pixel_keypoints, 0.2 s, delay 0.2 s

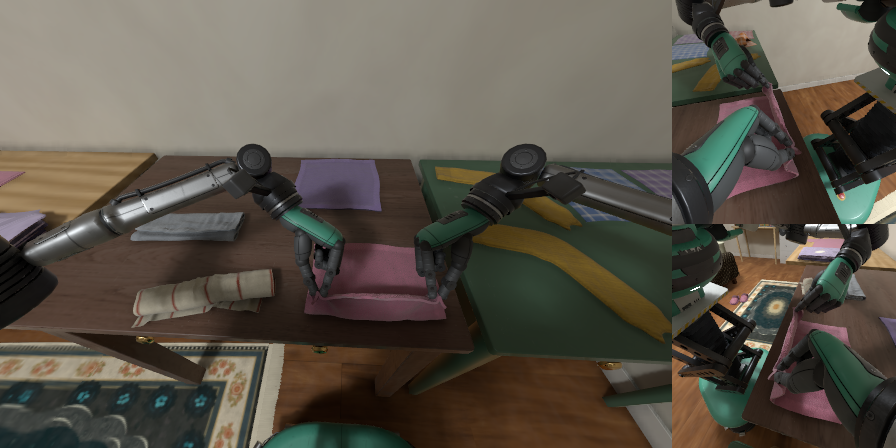R 164 108 364, -3 98 18, -100 -5 8, 0, tips 15 38 125, 16 54 126, 6 45 63, -10 43 56, -22 42 51. L -26 105 373, -1 98 18, -100 -2 3, 0, tips 16 -38 125, 19 -53 126, 7 -45 63, -10 -43 56, -22 -42 51. Base. Head 3 32. Camera 1192, -1 -69 -72

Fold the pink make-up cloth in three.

R600478596600582563589581562t501515495i502486495m500500500r500500500l500500500 L485475593479576560490577560t501486495i501515494m500500500r500500500l500500500 B500500500
